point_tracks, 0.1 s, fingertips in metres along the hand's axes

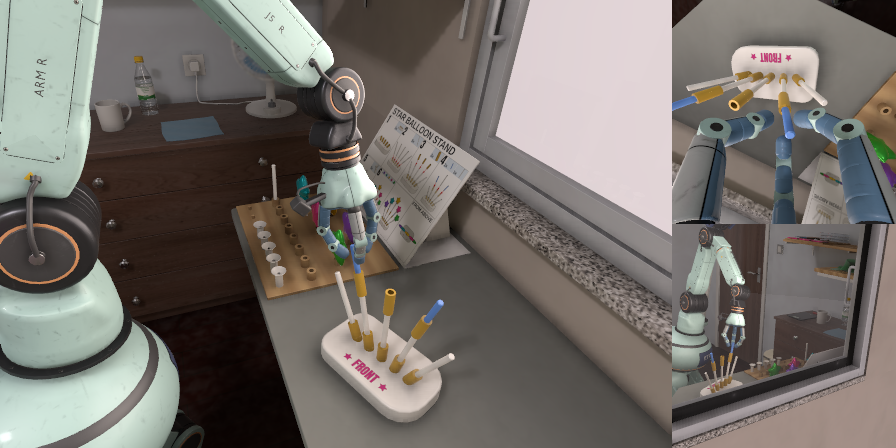R 32 43 697, 16 90 41, -21 -37 90, 25, tips 0 -21 146, 17 10 146, -18 10 146. Base. Camera 652, 3 -83 -56
0: (343.5, 181.1, 0.648)
1: (358.1, 255.3, 0.677)
2: (351.3, 243.6, 0.717)
3 thumb: (0.000, -0.021, 0.146)
4 index: (0.017, 0.010, 0.146)
5 middle: (-0.018, 0.010, 0.146)
base: (0.000, 0.000, 0.000)

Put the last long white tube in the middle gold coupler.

0: (340.4, 166.3, 0.641)
1: (355.3, 241.9, 0.669)
2: (348.5, 230.8, 0.710)
